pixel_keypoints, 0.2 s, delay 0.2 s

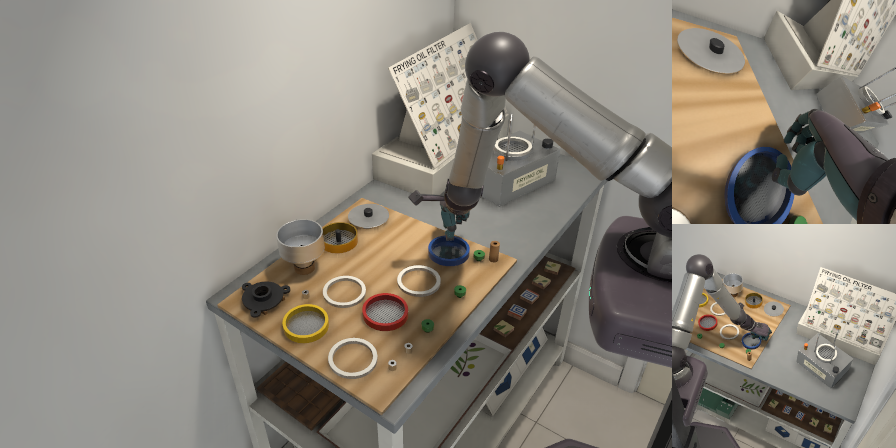R 281 23 1415, 8 80 59, 4 -60 80, 9, tips 17 30 106, 18 65 107, 7 44 74, -10 40 66, -22 39 59. Base. Camera 1769, -8 -81 -59

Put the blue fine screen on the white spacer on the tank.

R612465509611527511609520507t500500500i500500500m500500499r500500500l500500499 B500500500
